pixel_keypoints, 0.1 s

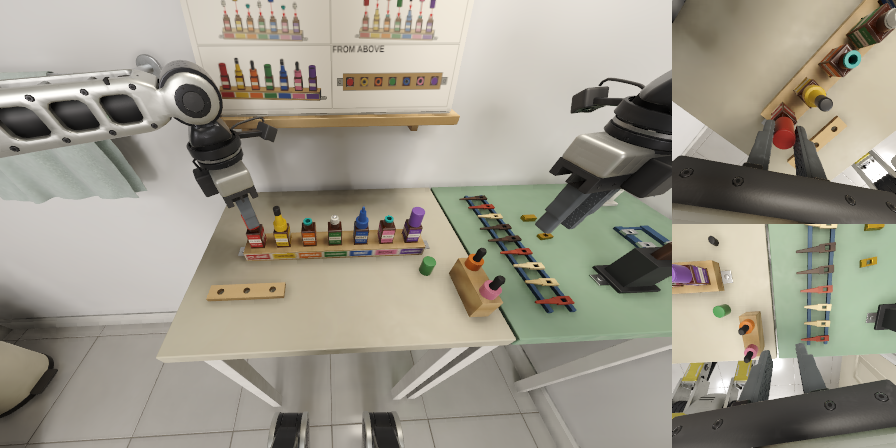R 318 -4 318, 0 70 71, 98 -15 16, 30. L -163 -14 422, 6 69 72, 54 59 -60, 24. Base. Head 0 45. Camera 394, 0 -71 -71

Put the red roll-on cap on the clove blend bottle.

R802371500 L395411535417500540414490505 B500500500
